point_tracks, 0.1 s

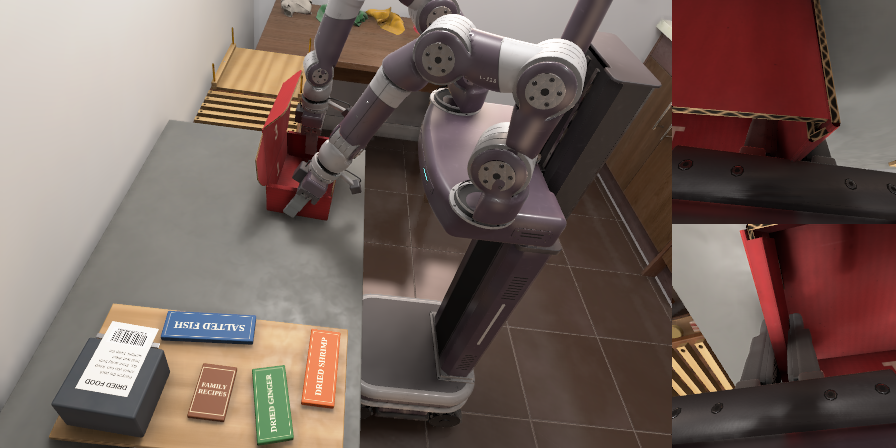R -64 -203 1205, -11 68 72, -13 71 -69, 13. L -102 -39 1058, -57 58 58, -13 63 -76, 17. Base. Camera 1636, 11 -70 -71
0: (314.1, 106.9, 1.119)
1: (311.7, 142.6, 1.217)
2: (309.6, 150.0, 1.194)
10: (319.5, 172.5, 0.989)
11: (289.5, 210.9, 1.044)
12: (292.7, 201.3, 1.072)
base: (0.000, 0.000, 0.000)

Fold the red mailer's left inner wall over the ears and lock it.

0: (313.7, 109.2, 1.122)
1: (311.5, 144.9, 1.219)
2: (309.7, 151.1, 1.200)
10: (319.9, 177.5, 1.001)
11: (289.6, 215.3, 1.054)
12: (292.6, 206.2, 1.082)
